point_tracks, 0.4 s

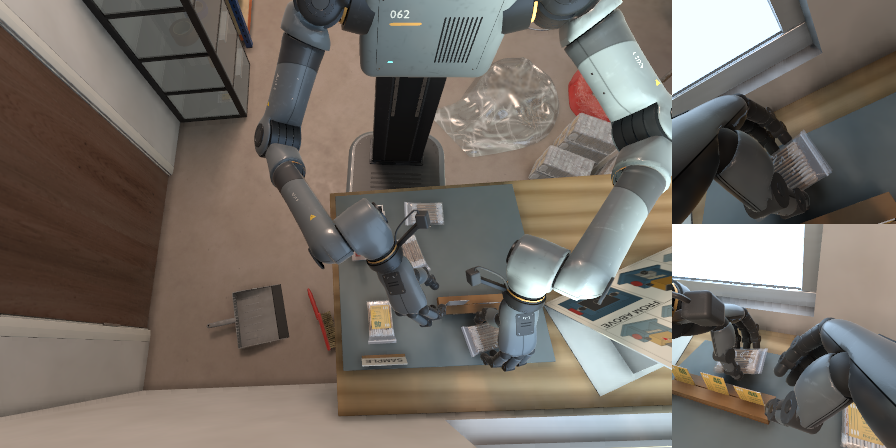R 190 140 660, 67 23 71, 4 94 -34, 26, tips 17 26 124, 25 68 125, 6 68 125, -13 40 67. L 299 229 685, -9 37 92, -15 -92 36, 52, tips 17 -10 124, 27 -80 125, 6 -77 125, -15 -76 121. Base. Camera 786, -7 -34 -94
0: (400.7, 290.0, 0.575)
1: (432.1, 283.7, 0.668)
2: (435.3, 308.0, 0.652)
3: (0.017, 0.026, 0.124)
4: (0.025, 0.068, 0.125)
5: (0.006, 0.068, 0.125)
6: (-0.013, 0.040, 0.067)
10: (520.0, 333.2, 0.574)
11: (479.3, 319.3, 0.698)
12: (490.2, 356.8, 0.672)
13: (0.017, -0.010, 0.124)
14: (0.027, -0.080, 0.125)
15: (0.006, -0.077, 0.125)
16: (-0.015, -0.076, 0.121)
base: (0.000, 0.000, 0.000)

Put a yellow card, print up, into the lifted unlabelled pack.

0: (400.6, 289.7, 0.575)
1: (432.0, 283.4, 0.668)
2: (435.3, 307.9, 0.652)
3: (0.017, 0.025, 0.124)
4: (0.025, 0.069, 0.125)
5: (0.006, 0.069, 0.124)
6: (-0.013, 0.041, 0.067)
10: (553.4, 297.2, 0.514)
11: (496.5, 296.3, 0.630)
12: (508.3, 325.9, 0.611)
13: (0.018, -0.029, 0.122)
14: (0.025, -0.069, 0.124)
15: (0.006, -0.072, 0.124)
16: (-0.015, -0.074, 0.121)
